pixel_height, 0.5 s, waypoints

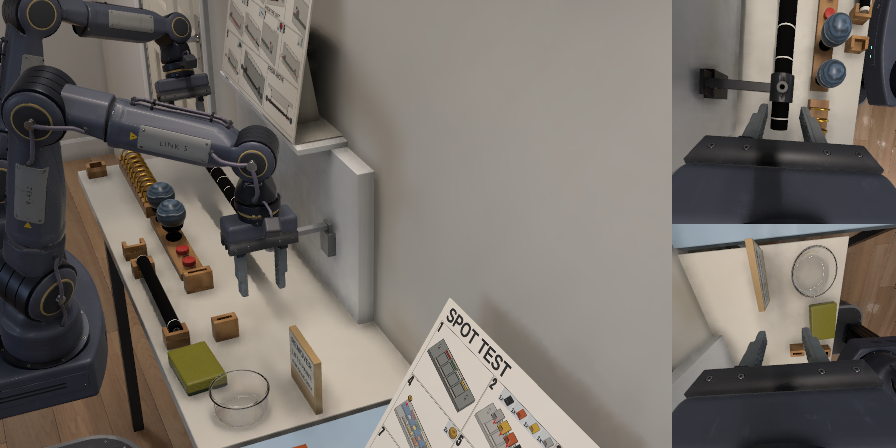R -128 774 1249, -1 100 0, -92 -1 -39, 50. L -330 782 1896, 16 92 -37, -92 0 -39, 46. Base. Camera 954, -1 47 88, 100 2 0

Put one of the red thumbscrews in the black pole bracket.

R261282180500500500500 L161145181499501500503 B500500500
